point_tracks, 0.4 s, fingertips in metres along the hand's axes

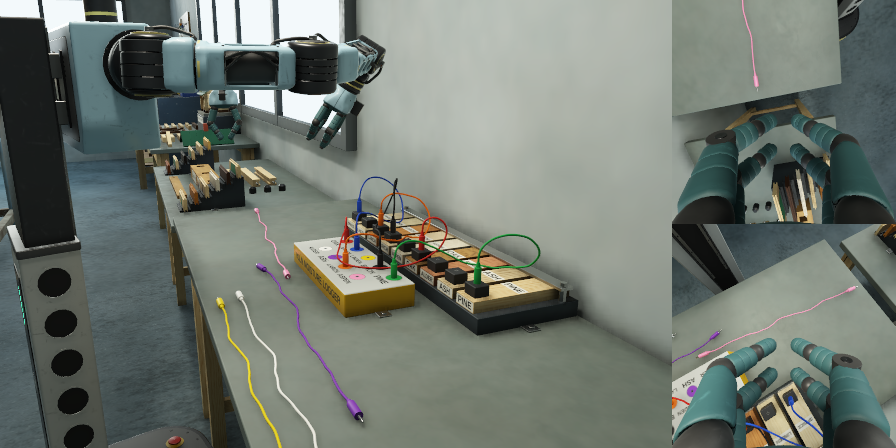R -41 -205 1350, -50 80 32, 18 -27 95, 14, tips 19 -15 131, 19 15 131, -19 15 131, -19 -15 131. L -327 -263 1675, 3 98 18, -99 6 -14, 14, tips 19 15 131, 19 -15 131, -19 -15 131, -19 15 131. Base. Camera 419, -2 -96 -27
0: (343.3, 92.8, 1.311)
1: (316.4, 137.8, 1.334)
2: (319.4, 136.1, 1.366)
3 thumb: (0.019, -0.015, 0.131)
4 index: (0.019, 0.015, 0.131)
5 middle: (-0.019, 0.015, 0.131)
6 ring: (-0.019, -0.015, 0.131)
10: (222.0, 92.6, 1.653)
11: (219.0, 134.3, 1.673)
12: (230.5, 133.9, 1.678)
13 thumb: (0.019, 0.015, 0.131)
14 index: (0.019, -0.015, 0.131)
15 middle: (-0.019, -0.015, 0.131)
16 ring: (-0.019, 0.015, 0.131)
base: (0.000, 0.000, 0.000)

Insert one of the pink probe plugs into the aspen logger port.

0: (335.4, 102.1, 1.282)
1: (302.4, 138.3, 1.339)
2: (311.1, 136.8, 1.365)
3 thumb: (0.019, -0.015, 0.132)
10: (222.0, 92.7, 1.653)
11: (218.9, 134.4, 1.673)
12: (230.4, 134.0, 1.678)
13 thumb: (0.019, 0.015, 0.132)
